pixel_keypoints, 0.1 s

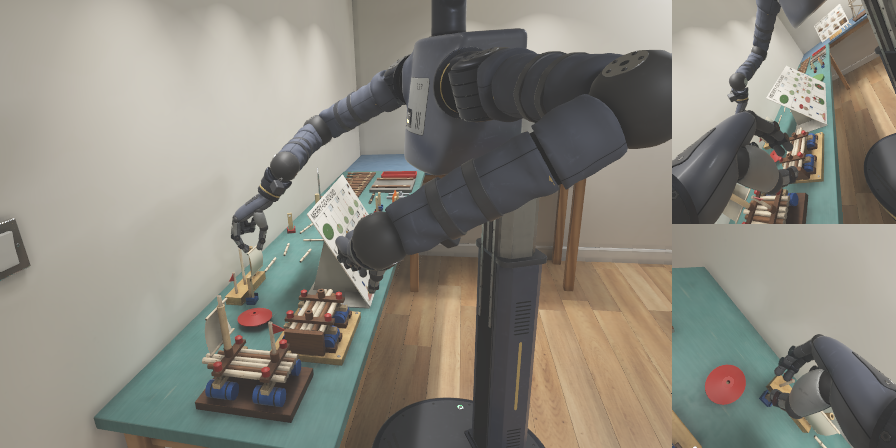R -214 56 1159, 7 94 33, -99 10 -6, 18, tips 15 30 124, 23 63 125, 6 64 126, -10 40 67, -22 39 60. L 59 94 780, 1 74 67, 15 67 -73, 20, tips 15 -29 125, 23 -64 125, 7 -65 125, -10 -40 66, -21 -39 60. Base. Camera 620, -7 -94 -33

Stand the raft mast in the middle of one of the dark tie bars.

R405461536419526531403526541t500500500i500499500m500500500r500500500l500500500 L536504500535591502530568497t500500500m500500500r500500500l501500499 B500500500
